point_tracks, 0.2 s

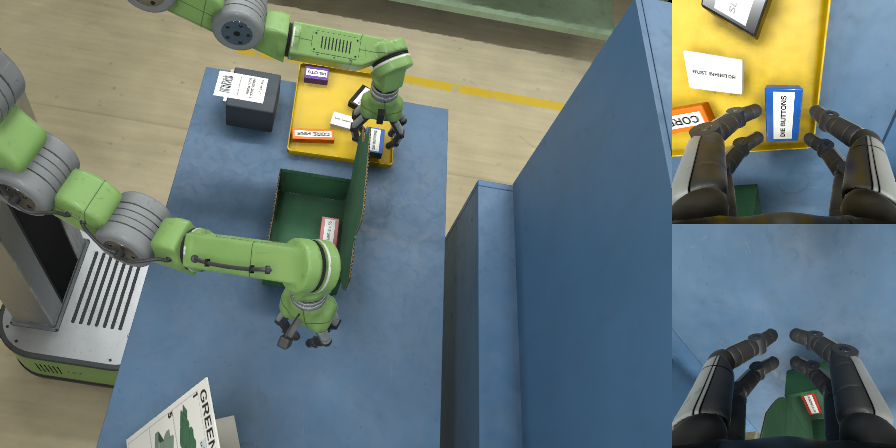R -51 191 1183, -5 51 86, -90 -39 18, 12, tips 19 -14 146, 18 14 146, -18 15 146, -18 -14 146. L 93 -206 1540, -6 51 86, 99 13 0, 52, tips 19 35 147, 18 -33 146, -18 -33 147, -18 33 147. Base. Camera 2064, 13 -50 -85
0: (307.5, 301.6, 1.080)
1: (314.6, 332.8, 1.180)
2: (298.6, 325.2, 1.186)
3: (0.019, -0.014, 0.146)
4: (0.018, 0.014, 0.146)
5: (-0.018, 0.015, 0.146)
6: (-0.018, -0.014, 0.146)
10: (381.1, 101.2, 1.437)
11: (390.0, 137.4, 1.540)
12: (359.6, 133.3, 1.540)
13: (0.019, 0.035, 0.147)
14: (0.018, -0.033, 0.146)
15: (-0.018, -0.033, 0.147)
16: (-0.018, 0.033, 0.147)
base: (0.000, 0.000, 0.000)

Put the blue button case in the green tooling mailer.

0: (307.8, 301.5, 1.080)
1: (314.9, 332.8, 1.180)
2: (298.7, 325.1, 1.186)
4: (0.018, 0.015, 0.146)
6: (-0.018, -0.015, 0.146)
10: (380.4, 104.6, 1.445)
11: (389.7, 140.4, 1.548)
12: (358.6, 136.3, 1.549)
13: (0.019, 0.034, 0.147)
14: (0.018, -0.035, 0.147)
15: (-0.018, -0.035, 0.147)
16: (-0.018, 0.034, 0.147)
